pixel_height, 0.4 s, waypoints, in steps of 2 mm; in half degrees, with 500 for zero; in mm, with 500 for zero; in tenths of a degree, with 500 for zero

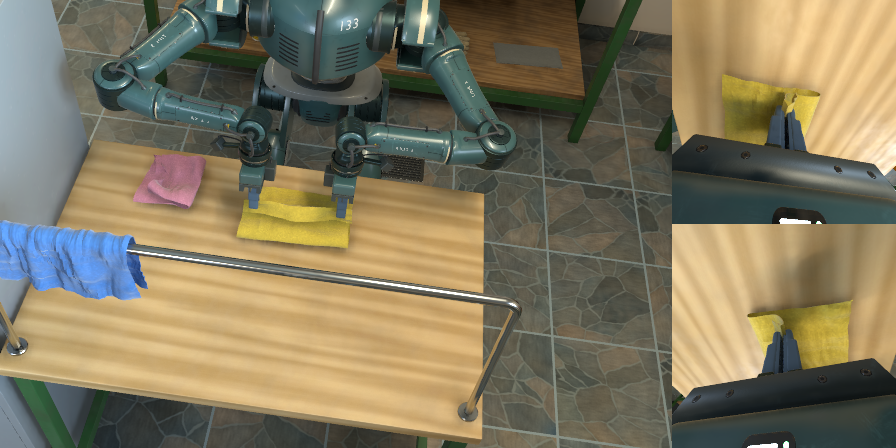R -86 1350 1096, -1 99 -16, 11 16 98, 2. L 107 1350 1081, -2 99 -15, -12 -15 -98, 2. Base. Camera 2210, 6 79 61, 100 -7 0

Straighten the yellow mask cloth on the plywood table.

R255198420498500500498 L341206420498500500498 B500500500
